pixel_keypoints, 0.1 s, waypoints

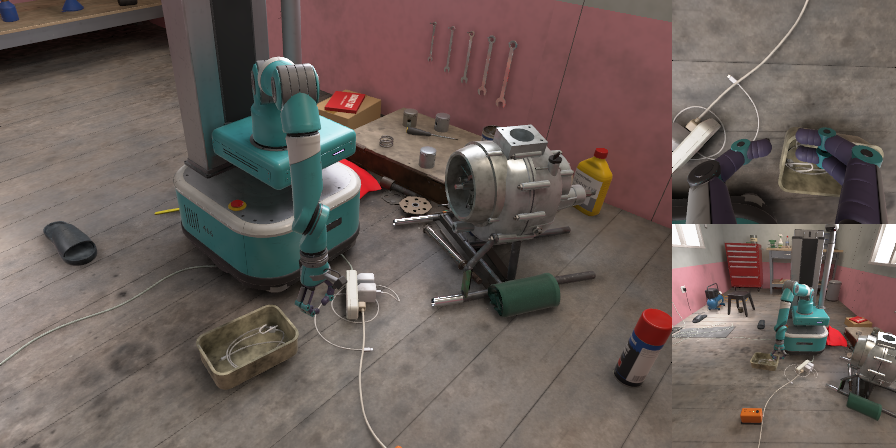R -38 192 1181, 6 89 45, -67 37 -65, 21, tips 0 -18 107, 10 17 109, -10 17 109. Camera 1021, 1 -81 -59

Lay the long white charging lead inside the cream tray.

R487571506499633503483645503t500498501i500502501m500502501
